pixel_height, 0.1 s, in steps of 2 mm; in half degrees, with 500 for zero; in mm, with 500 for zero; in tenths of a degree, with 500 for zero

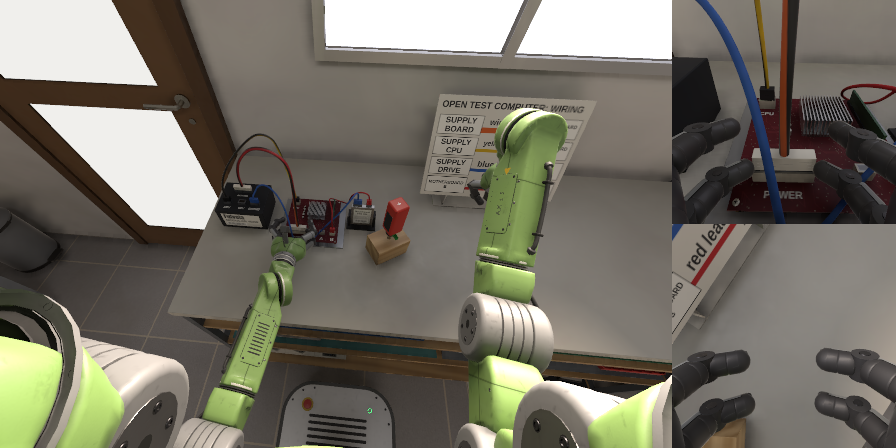R 382 513 410, 29 94 17, 49 0 -87, 45, tips 18 -31 131, 18 30 131, -18 31 131, -18 -30 131. L -120 684 478, 9 32 94, 100 0 -9, 66, tips 18 41 142, 18 -41 142, -18 -32 143, -18 33 143. Base. Camera 1592, 0 82 58, 100 0 0

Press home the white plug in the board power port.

R495208540500500500499t500500500i500500500m500500500r500500500 L294229461498500500499t499500500i500500500m500500499r500499498 B500500500
